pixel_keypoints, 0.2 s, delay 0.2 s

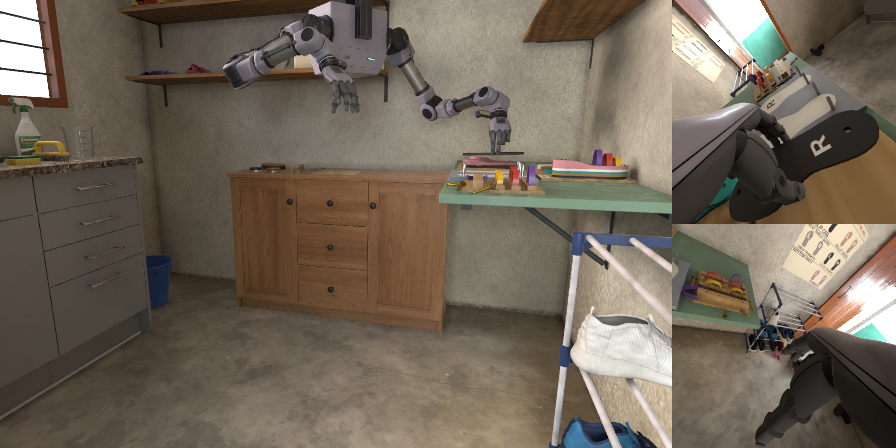R 25 -369 1424, 0 98 22, 56 18 -81, 96, tips 15 -12 123, 26 105 124, 5 106 125, -16 106 122, -40 102 103. L 634 -292 1776, 0 98 20, 23 -20 95, 60, tips 15 -7 124, 23 -80 126, 5 -84 125, -12 -41 59, -27 -38 54. Base. Camera 1049, 0 -98 -22

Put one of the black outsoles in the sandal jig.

R507269500 L659343444655391441657391447t501483499i499508499m500508499r500499498l500500499 B500500500
